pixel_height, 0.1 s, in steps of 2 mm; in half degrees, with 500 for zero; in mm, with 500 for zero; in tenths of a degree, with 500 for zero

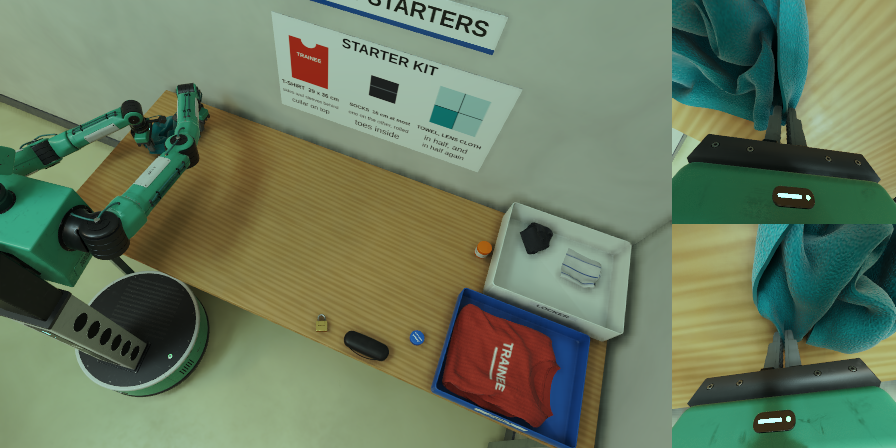R -562 1467 1282, -1 100 1, -91 -1 41, 4. L -740 1446 1153, 1 100 0, 11 0 -99, 8. Base. Camera 2303, 2 88 48, 100 -3 0

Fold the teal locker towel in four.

R198126424500500500496 L150144435500500500498 B500500500
